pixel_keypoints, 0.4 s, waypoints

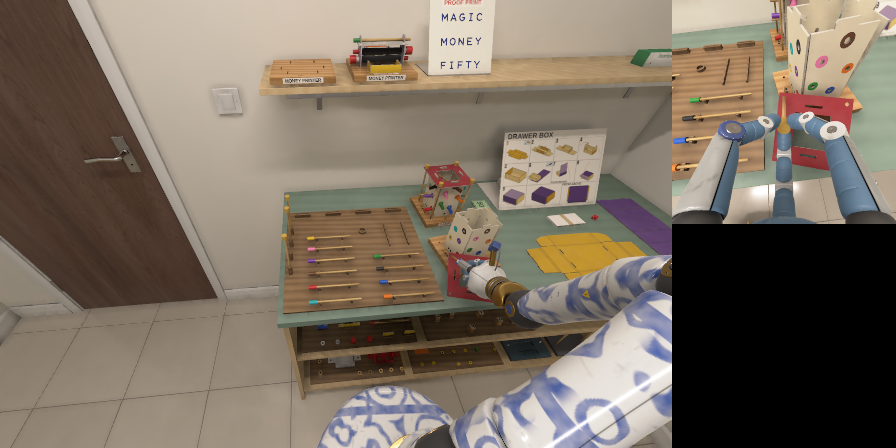R 368 119 811, -2 -19 98, 84 53 12, 10, tips 0 -13 147, 11 6 147, -11 7 146. Base. Head -2 43. Camera 1563, 0 -73 -68

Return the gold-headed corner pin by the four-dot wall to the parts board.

R662580484631558487636563487t500508496i490493494m508495495 B500500500 E500500
